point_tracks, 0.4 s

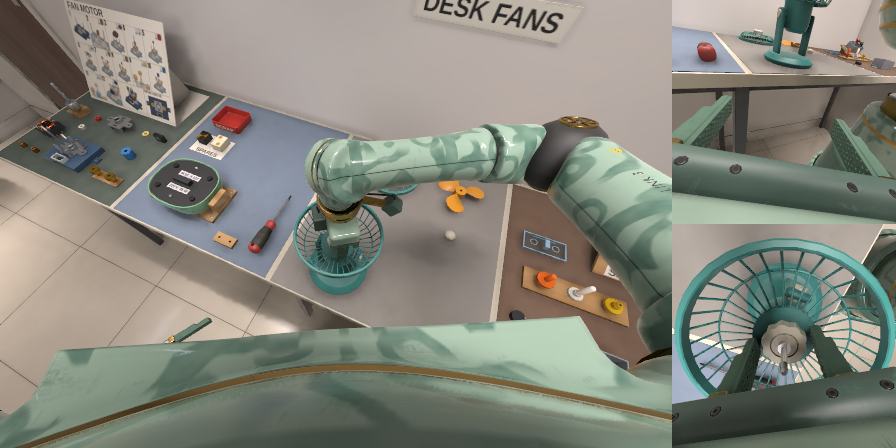R 5 30 511, 0 48 88, 18 86 -48, 57. L -262 269 552, 80 -48 35, 59 72 -36, 110. Base. Camera 623, 0 -49 -87
0: (338.3, 205.9, 0.405)
1: (334.2, 221.8, 0.529)
2: (341.2, 255.5, 0.492)
10: (158.0, 384.3, 0.510)
11: (228.5, 373.2, 0.529)
12: (203.4, 320.0, 0.576)
base: (0.000, 0.000, 0.000)

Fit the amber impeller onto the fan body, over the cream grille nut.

0: (338.6, 198.1, 0.388)
1: (334.8, 216.5, 0.511)
2: (342.4, 250.9, 0.474)
10: (158.0, 384.4, 0.510)
11: (228.5, 373.3, 0.529)
12: (203.4, 320.1, 0.576)
